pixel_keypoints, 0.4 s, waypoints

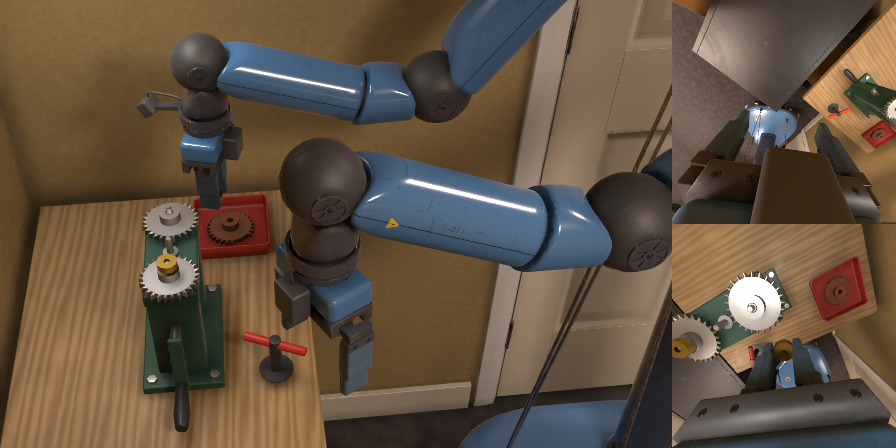R -177 -45 1354, -1 73 69, 18 -68 71, 25. L -13 125 960, -1 73 69, -58 -56 59, 94. Base. Camera 1142, 1 -73 -69

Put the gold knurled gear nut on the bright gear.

R323349480332456488336443475 L486558500 B500500500
